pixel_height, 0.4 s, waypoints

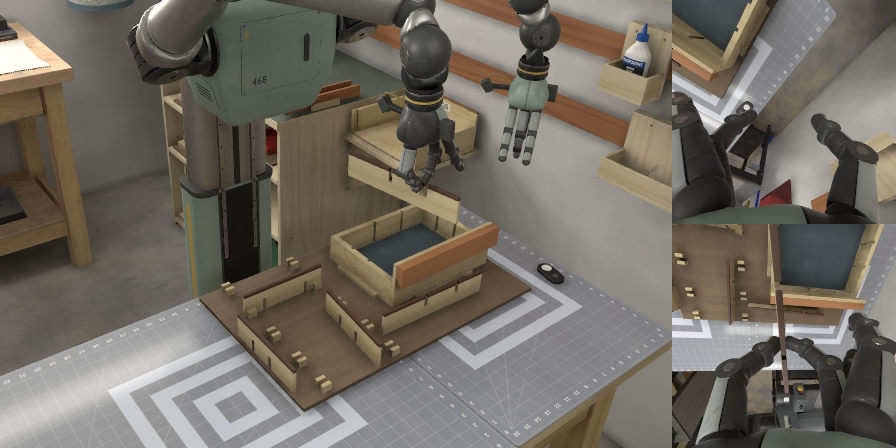R 164 598 1077, 7 99 8, 68 -11 73, 0, tips 0 -11 144, 23 78 145, 0 6 146, -23 84 143. L 406 661 1370, 1 100 0, 32 0 95, 63, tips 0 42 145, 23 -100 131, 0 -39 147, -23 -103 129. Base. Camera 890, 2 54 84, 100 -4 0

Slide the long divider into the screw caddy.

R419164261499413503500t500520489i500500500m500469480r500505497 L518141230500500500501t500501500i500497497m500500500r500500500 B500500500
